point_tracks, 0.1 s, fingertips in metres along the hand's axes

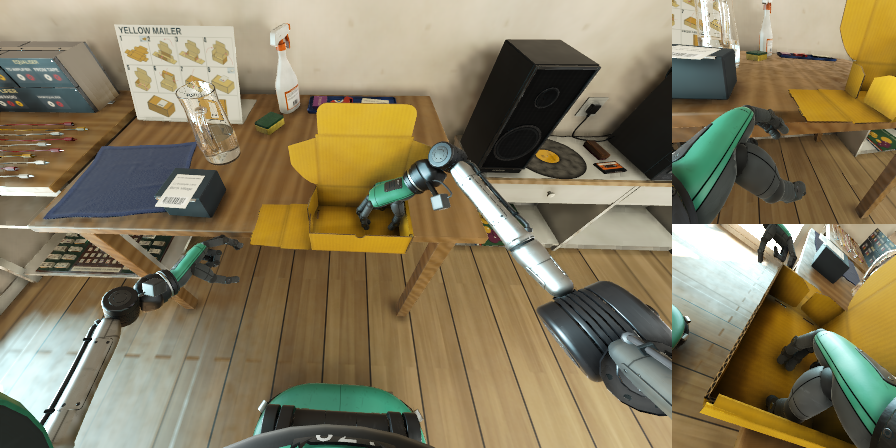R 108 1 622, -1 66 75, -99 -11 8, 44, tips 16 17 124, 24 77 125, 6 75 125, -10 40 66, -22 39 59. L -250 94 611, 71 22 67, 9 91 -40, 69, tips 15 -5 124, 24 -88 125, 7 -89 125, -10 -41 66, -22 -39 59. Base. Head 3 43. Camera 1261, -1 -61 -79
0: (385.9, 186.6, 0.533)
1: (390.8, 224.8, 0.620)
2: (365.3, 222.0, 0.625)
3 thumb: (0.016, 0.017, 0.124)
4 index: (0.024, 0.077, 0.125)
5 middle: (0.006, 0.075, 0.125)
6 ring: (-0.010, 0.040, 0.066)
7 little: (-0.022, 0.039, 0.059)
10: (179.4, 254.3, 0.531)
11: (232.8, 279.0, 0.594)
12: (235.5, 244.1, 0.629)
13 thumb: (0.015, -0.005, 0.124)
14 index: (0.024, -0.088, 0.125)
15 middle: (0.007, -0.089, 0.125)
16 ring: (-0.010, -0.041, 0.066)
17 little: (-0.022, -0.039, 0.059)
base: (0.000, 0.000, 0.000)
head: (0.050, 0.757)

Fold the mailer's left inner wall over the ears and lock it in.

0: (386.4, 190.8, 0.542)
1: (391.3, 228.5, 0.628)
2: (365.0, 225.3, 0.633)
3 thumb: (0.017, 0.016, 0.125)
5 middle: (0.006, 0.080, 0.127)
6 ring: (-0.010, 0.040, 0.065)
7 little: (-0.021, 0.039, 0.059)
10: (180.2, 254.2, 0.533)
11: (233.3, 279.1, 0.595)
12: (236.0, 244.4, 0.631)
13 thumb: (0.016, -0.004, 0.124)
14 index: (0.023, -0.088, 0.125)
17 little: (-0.021, -0.038, 0.059)
